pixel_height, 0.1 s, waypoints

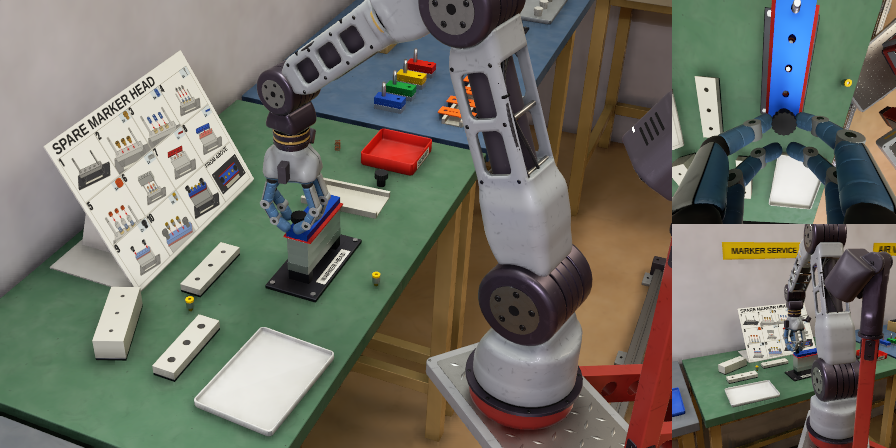R -73 934 1389, 1 100 -1, 96 -1 -30, 23, tips 18 -19 146, 18 20 147, -18 10 143, -18 -10 143. Base. Camera 1078, 0 56 83, 100 0 0

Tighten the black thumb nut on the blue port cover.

R293219144500515500485t500505499i500492498m500502500r500498500 B500500500
